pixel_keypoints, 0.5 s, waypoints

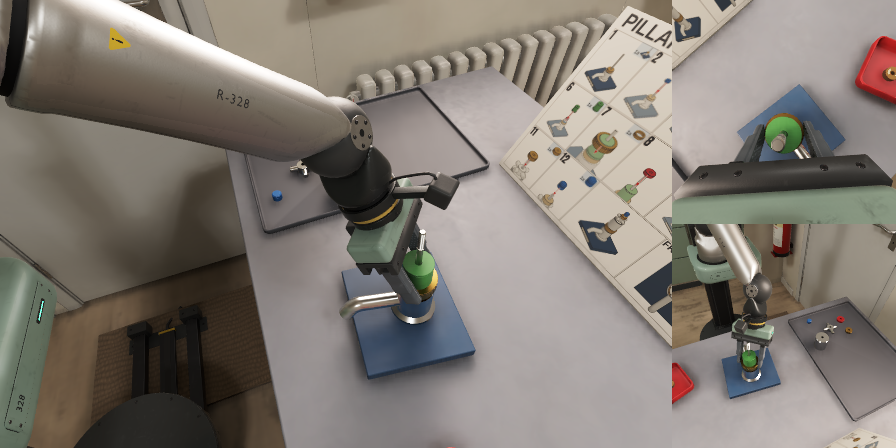R 106 67 496, 49 68 55, -37 73 -57, 54. Base. Camera 530, -9 -64 -76

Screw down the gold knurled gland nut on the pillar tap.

R577446543604571459555579547 B500500500
